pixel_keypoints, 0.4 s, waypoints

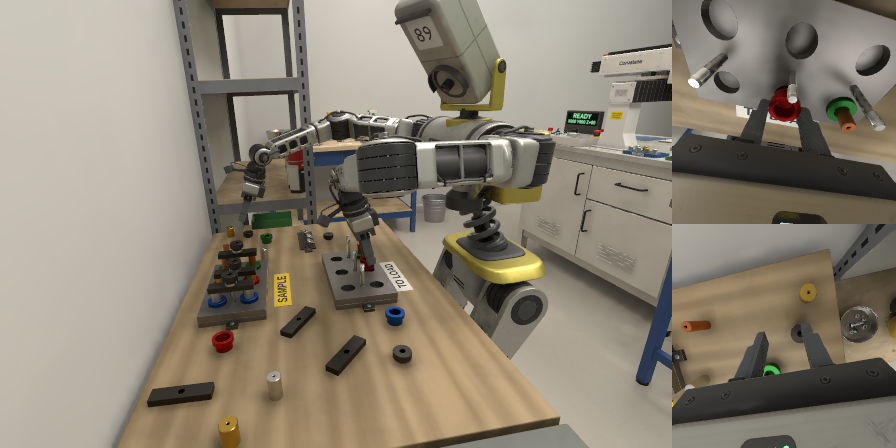R -307 -28 1177, -33 91 25, -17 -32 93, 43. L 81 80 890, 27 89 36, -16 -32 93, 38. Base. Camera 440, -4 -94 -33

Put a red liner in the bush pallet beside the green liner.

R403444524390496534396487532 L519481500528540495533552506 B500500500
